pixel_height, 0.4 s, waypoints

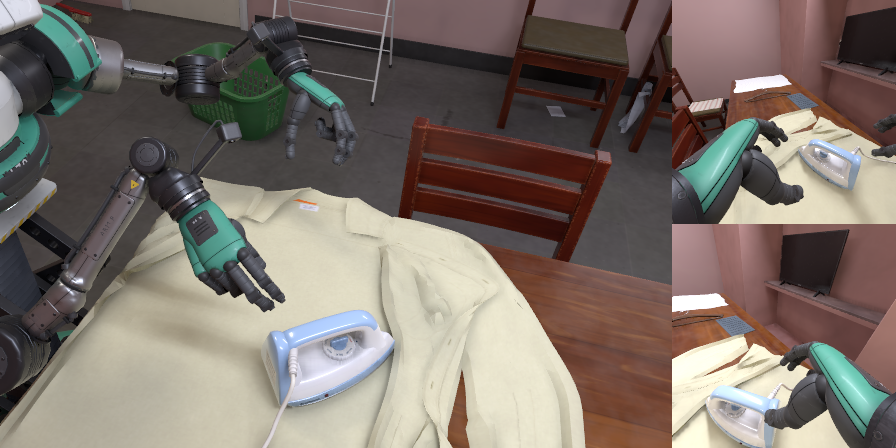R -67 604 572, 54 84 5, 31 -15 -94, 69, tips 15 5 125, 24 89 126, 6 89 125, -10 40 66, -21 39 59. L -6 554 813, -8 79 -60, -94 13 30, 69, tips 15 -5 125, 24 -89 126, 6 -89 125, -10 -40 66, -21 -39 60. Camera 840, 3 65 76, 100 -5 0

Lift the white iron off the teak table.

R286291191474504531501t500500500i500500500r500500500l501500500 L347159286554519503501t500500500i500500500m501500500r500500501l500500500
